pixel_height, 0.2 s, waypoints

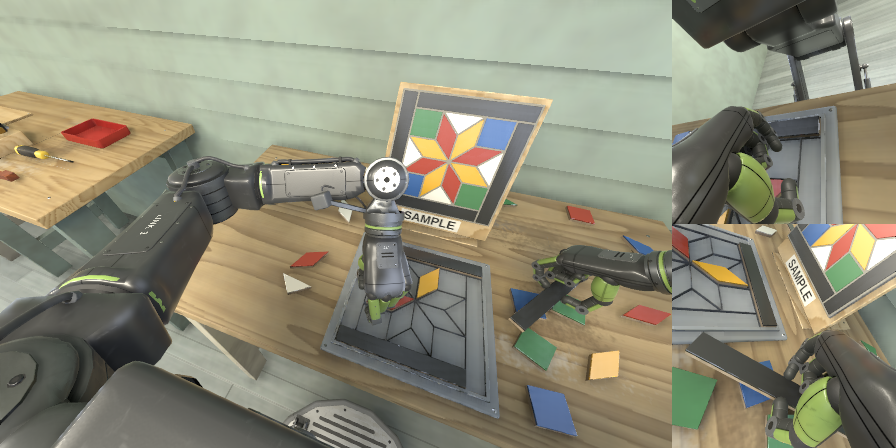R 398 431 224, -9 99 -5, -52 -1 86, 12, tips 17 28 107, 17 65 108, 7 45 62, -10 43 56, -22 42 51. L 53 436 214, -12 99 -1, -13 0 99, 20, tips 17 -23 107, 17 -71 108, 6 -43 74, -10 -41 66, -21 -40 59. Base. Camera 475, 0 73 68, 100 0 0

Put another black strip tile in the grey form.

R521304043500466501488t500505497i501492496m500499500r500500500l501499501 L348274039500464500501t499501500i500500500m500500500r500500500l500500500 B500500500
